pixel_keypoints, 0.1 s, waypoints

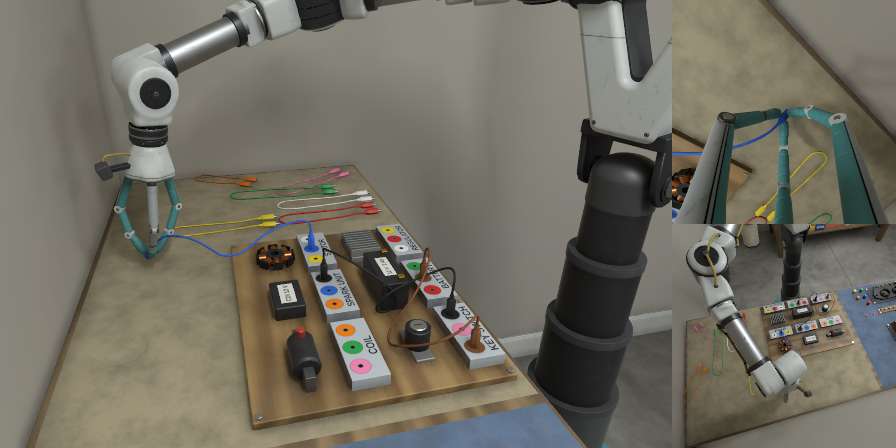R -333 45 911, -15 88 45, -40 -47 79, 11, tips 0 -11 200, 11 7 200, -10 6 199. Base. Camera 474, 0 -90 -44

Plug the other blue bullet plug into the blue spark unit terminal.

R314445500317541502315531497t500498500i494497498m501498499 B500499500
